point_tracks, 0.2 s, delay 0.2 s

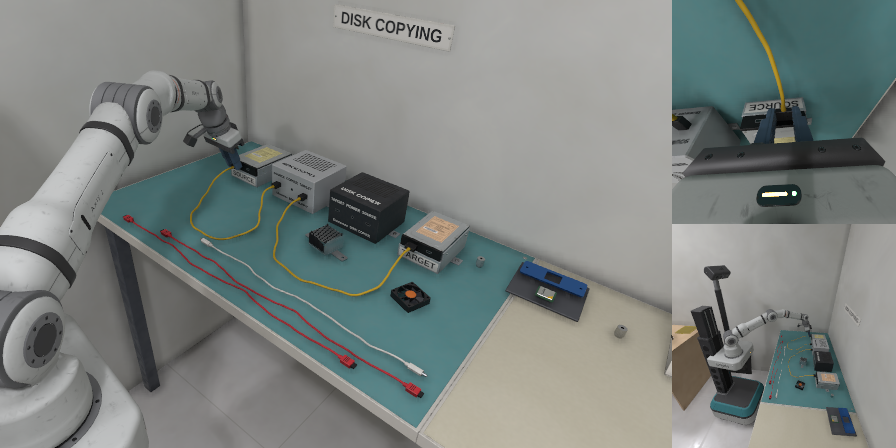R -292 -174 1302, 15 64 75, -78 -39 49, 23. Base. Camera 637, 7 -84 -54
0: (218.3, 128.6, 1.212)
1: (237.8, 164.6, 1.291)
2: (227.7, 159.8, 1.312)
base: (0.000, 0.000, 0.000)

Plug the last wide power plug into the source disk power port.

0: (218.1, 128.5, 1.210)
1: (239.4, 165.4, 1.286)
2: (225.8, 159.0, 1.314)
